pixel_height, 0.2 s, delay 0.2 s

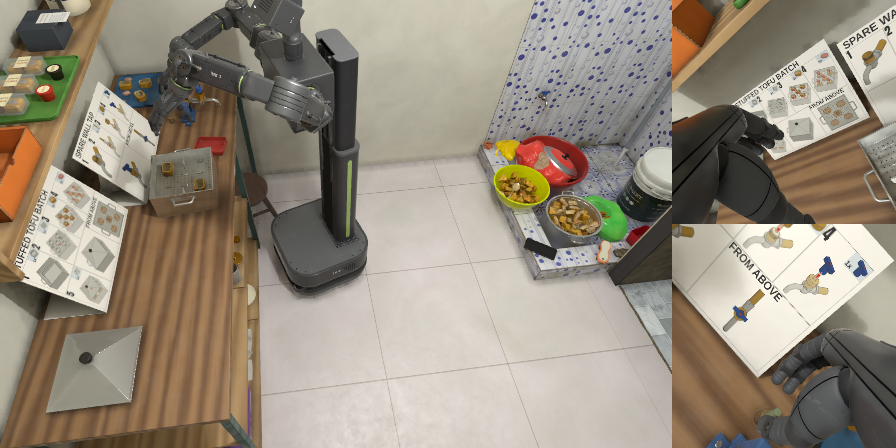R -668 1100 1491, 6 100 -3, -94 5 -33, 28, tips 13 19 104, 20 60 105, 5 60 105, -9 34 56, -18 33 50. L -476 829 993, 0 100 0, 91 0 42, 81, tips 13 10 103, 18 -89 104, 3 -90 105, -11 -90 102, -24 -88 86. Base. Camera 1266, 0 80 60, 100 0 0

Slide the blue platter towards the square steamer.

R170082146499497505501t500500500i500501500m500500501r500500499l500500500 L172123436500500500500 B500500500
